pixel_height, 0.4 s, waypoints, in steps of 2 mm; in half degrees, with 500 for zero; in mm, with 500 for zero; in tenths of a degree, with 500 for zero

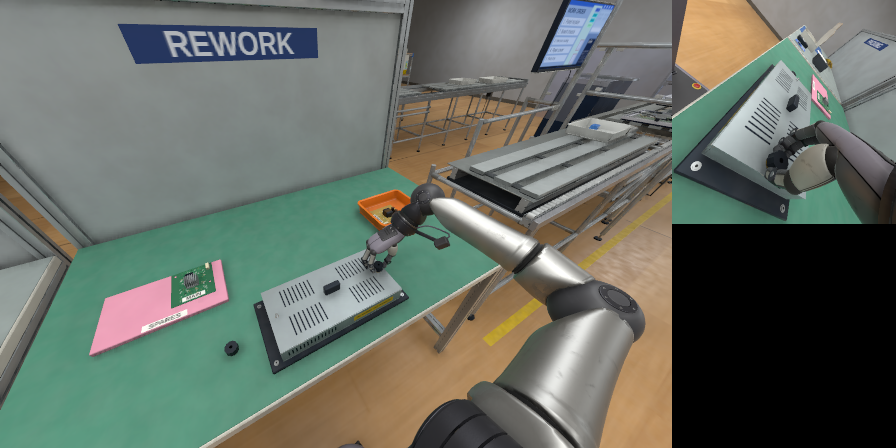R 108 443 374, 1 100 0, -97 1 -25, 18, tips 12 25 104, 20 56 105, 5 56 105, -9 34 50. Base. Camera 1306, 0 63 77, 100 0 0

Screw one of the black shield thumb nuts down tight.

R377265432500612501485t502516495i499492498m500493498r500502497
